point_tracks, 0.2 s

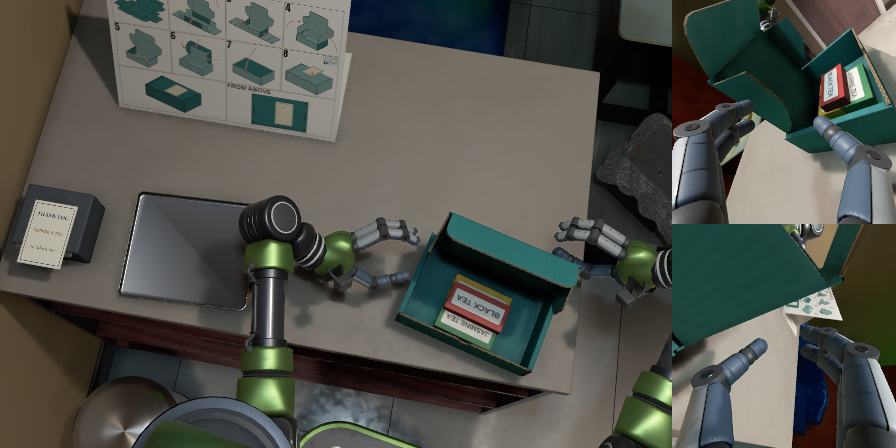R 368 31 1248, -88 -30 36, -10 -64 -77, 36, tips 0 -27 146, 12 26 146, -12 26 146. L 113 53 1272, 99 -1 15, -8 80 59, 66, tips 0 42 145, 12 -41 147, -12 -40 147. Base. Camera 1365, 0 -29 -96
0: (640.5, 266.5, 1.204)
1: (561.8, 253.1, 1.269)
2: (566.2, 231.6, 1.226)
3: (0.000, -0.027, 0.146)
4: (0.012, 0.026, 0.146)
5: (-0.012, 0.026, 0.146)
10: (331.6, 256.1, 1.254)
11: (400.6, 275.1, 1.297)
12: (407.7, 234.3, 1.247)
13: (0.000, 0.042, 0.145)
14: (0.012, -0.041, 0.147)
15: (-0.012, -0.040, 0.147)
base: (0.000, 0.000, 0.000)

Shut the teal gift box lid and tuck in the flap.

0: (636.7, 269.3, 1.202)
1: (557.8, 256.5, 1.267)
2: (561.9, 235.2, 1.224)
5: (-0.012, 0.027, 0.146)
10: (338.6, 264.1, 1.260)
11: (407.3, 281.9, 1.304)
12: (414.0, 241.1, 1.254)
13: (0.000, 0.042, 0.146)
